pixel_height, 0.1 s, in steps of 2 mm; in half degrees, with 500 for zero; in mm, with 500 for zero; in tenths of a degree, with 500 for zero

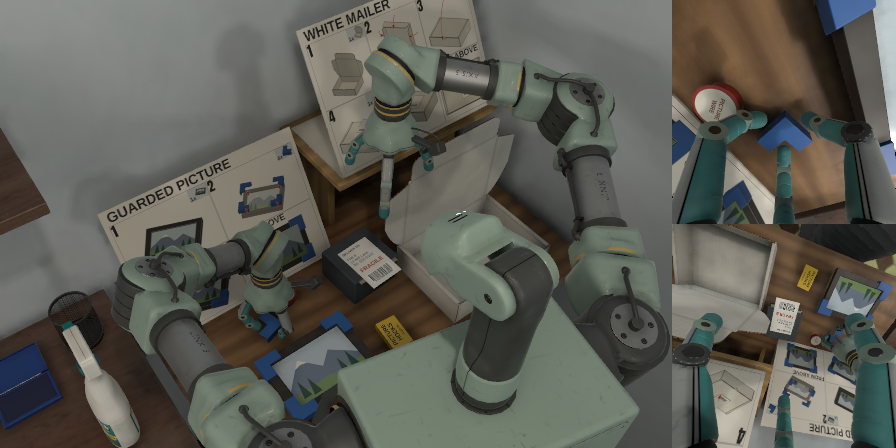R 88 860 878, 0 100 0, -92 0 -40, 142, tips 0 -82 147, 71 41 147, -71 41 147. L -132 1175 782, 0 100 0, 62 0 -78, 45, tips 0 31 147, 27 -15 146, -27 -16 147. Base. Camera 2056, 0 75 67, 100 0 0

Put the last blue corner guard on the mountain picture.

R387176598 L272321441500500500491t500494499i496502500m504503500 B500500500
